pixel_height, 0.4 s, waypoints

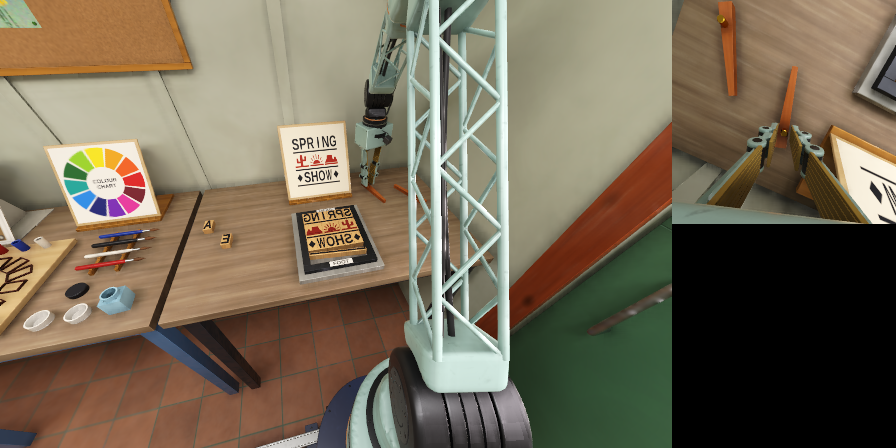R 143 538 867, 0 100 0, -86 0 -51, 25. Base. Head -29 43. Camera 584, 0 68 73, 100 0 0

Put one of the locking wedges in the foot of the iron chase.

R367178047500500500475 B500500500 E501500
